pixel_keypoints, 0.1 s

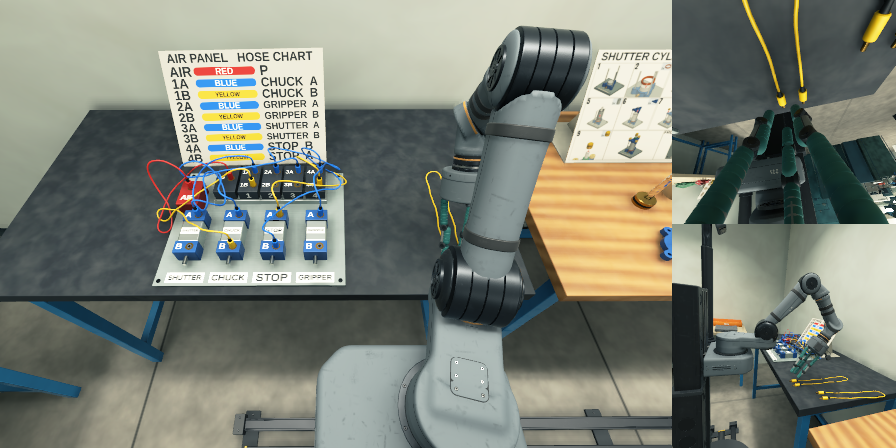R 267 76 723, -1 94 34, 87 -16 47, 32. Base. Head 0 55. Camera 690, 0 -57 -82

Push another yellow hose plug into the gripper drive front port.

R620476543607557520622551520 B500500500
